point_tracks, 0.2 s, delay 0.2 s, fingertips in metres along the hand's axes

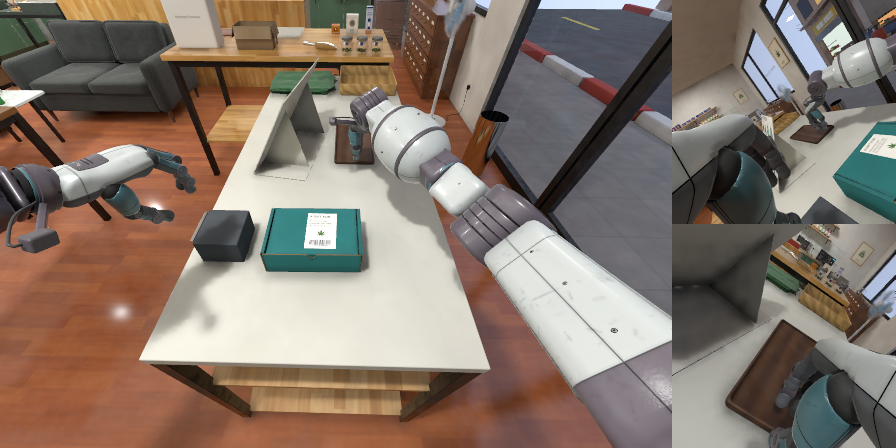R 70 -257 944, 0 62 78, 2 -78 62, 26, tips 21 36 153, 30 82 155, 6 81 154. L -309 -47 507, 19 33 92, -41 88 -24, 43, tips 21 -26 153, 30 -90 155, 6 -90 154. Base. Head 0 47. Camera 1373, 0 -68 -73
0: (357.0, 119.8, 0.851)
1: (354.9, 155.0, 0.930)
2: (354.5, 147.2, 0.959)
3 thumb: (0.021, 0.036, 0.153)
4 index: (0.030, 0.082, 0.155)
5 middle: (0.006, 0.081, 0.154)
10: (113.6, 164.8, 0.396)
11: (164.5, 212.9, 0.499)
12: (182.8, 184.4, 0.514)
13 thumb: (0.021, -0.026, 0.153)
14 index: (0.030, -0.090, 0.155)
15 middle: (0.006, -0.090, 0.154)
base: (0.000, 0.000, 0.000)
head: (-0.002, 0.822)

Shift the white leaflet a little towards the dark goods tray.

0: (374.4, 107.5, 0.762)
1: (370.3, 147.1, 0.845)
2: (368.1, 137.2, 0.874)
3 thumb: (0.021, 0.032, 0.153)
4 index: (0.030, 0.084, 0.154)
5 middle: (0.006, 0.084, 0.154)
10: (113.8, 164.8, 0.396)
11: (164.6, 213.0, 0.499)
12: (182.9, 184.4, 0.514)
head: (-0.004, 0.821)
